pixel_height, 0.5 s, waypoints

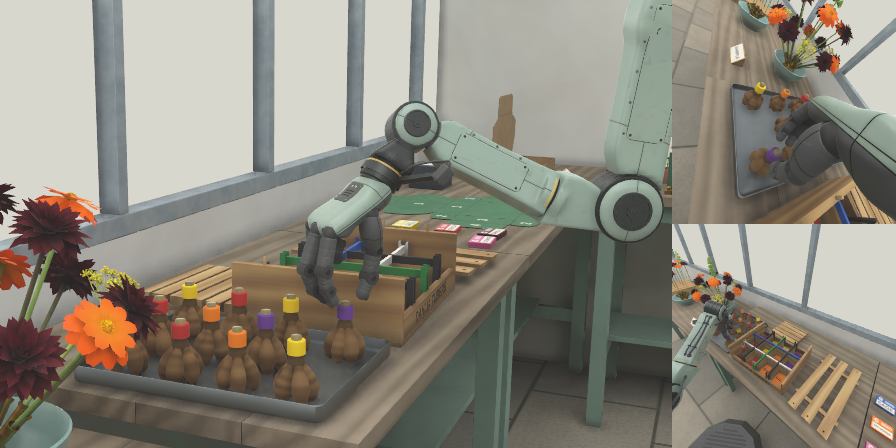R 19 359 1295, 0 100 -1, -86 0 -51, 38, tips 19 27 149, 31 83 150, 8 85 150, -13 48 80. Base. Camera 467, 0 20 98, 100 -1 0

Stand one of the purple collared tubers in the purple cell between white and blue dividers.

R344306084500500500481t500509500i500488500m500490500r500500500 B500500500
